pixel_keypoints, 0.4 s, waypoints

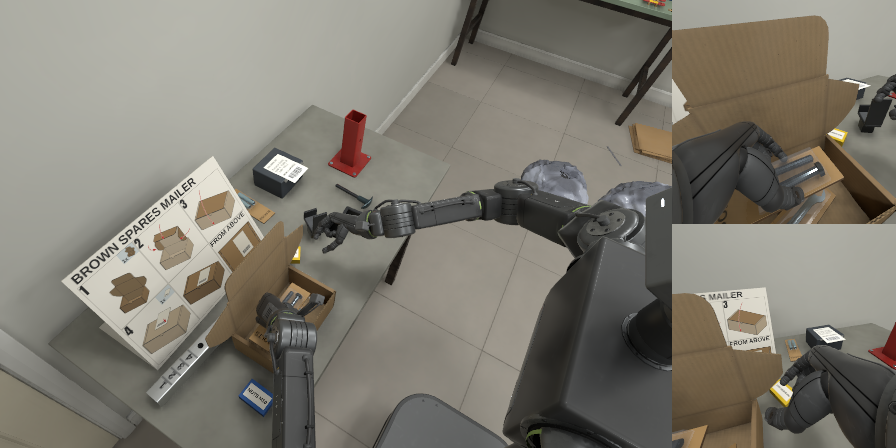R -34 44 978, -64 69 33, -48 -70 53, 19, tips 12 17 104, 13 61 105, 5 37 62, -9 34 55, -18 33 50. L -114 180 912, 22 18 96, 85 44 -27, 24, tips 12 -13 104, 12 -62 105, 5 -38 53, -9 -36 47, -18 -35 43. Base. Camera 975, 7 -61 -79

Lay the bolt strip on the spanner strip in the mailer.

R524463508492522508485501512t500500500i500499500r500500500l500500500 L434605534458610533447602528t502475494i504523493m500500500r500500500l500500500 B500500500
